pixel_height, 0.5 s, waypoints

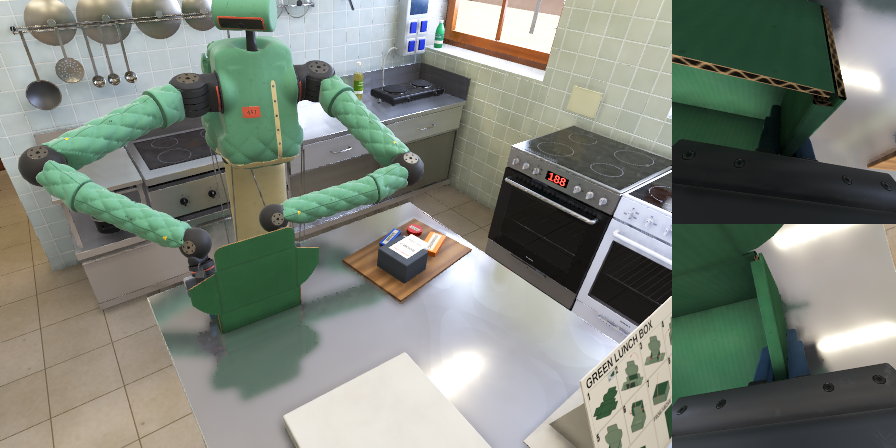R -335 913 874, 22 89 -39, -87 0 -49, 9. L -130 905 989, 23 88 -41, 87 0 49, 10. Base. Camera 938, 1 57 82, 100 -1 0

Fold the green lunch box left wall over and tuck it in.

R214313020498500499497 L290290003500501500497 B500500500
